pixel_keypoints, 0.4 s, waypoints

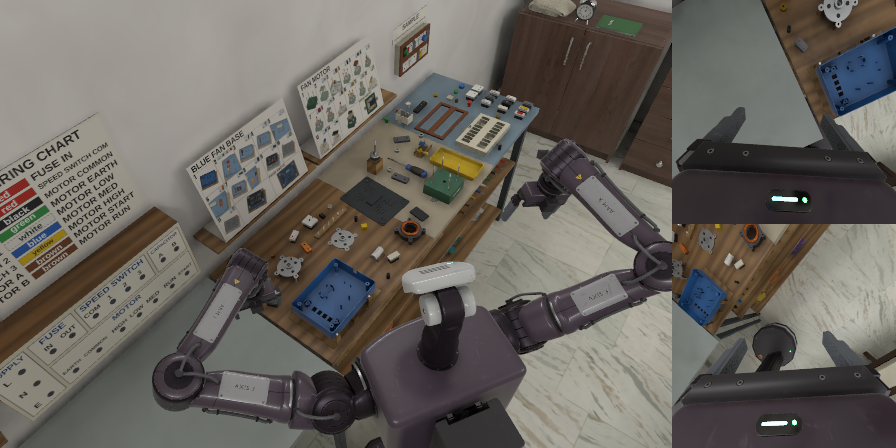R 506 -24 1285, -14 54 83, 98 -5 20, 110. L -218 233 1347, -1 50 87, 94 -30 18, 110. Base. Camera 1440, -6 -65 -76

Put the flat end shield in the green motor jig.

R720466524671497519711503526 L415599500 B500500500
